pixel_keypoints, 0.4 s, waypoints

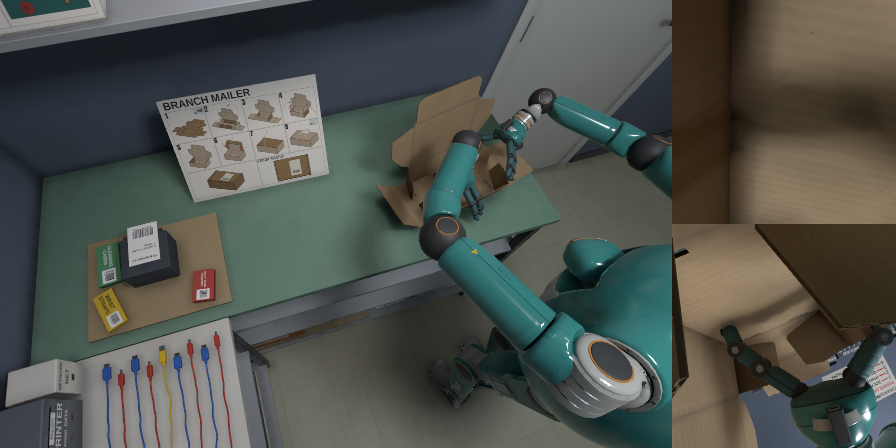R 435 -185 1093, -67 72 19, 42 58 -69, 126, tips 0 -100 126, 12 102 129, -12 102 129. L 364 -84 1104, 18 48 86, -55 -67 49, 126, tips 0 87 137, 12 -92 135, -12 -86 139. Base. Camera 959, 1 -46 -89

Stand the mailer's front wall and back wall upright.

R672364500626393498661427500t500488488i500500500m500500500 L622424506601436505635482506t500500500i500507504m500500500 B500500500
